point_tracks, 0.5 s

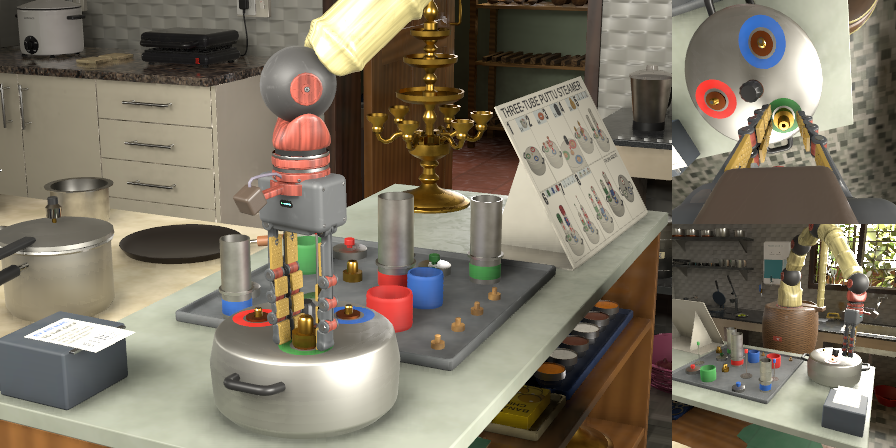R -34 117 1279, 2 97 26, 77 15 -62, 41. Base. Camera 571, -1 -96 -26
0: (302.1, 224.1, 1.247)
1: (285.7, 320.3, 1.297)
2: (325.8, 331.1, 1.260)
base: (0.000, 0.000, 0.000)

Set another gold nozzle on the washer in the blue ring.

0: (301.7, 211.1, 1.244)
1: (285.3, 307.5, 1.295)
2: (325.2, 318.4, 1.257)
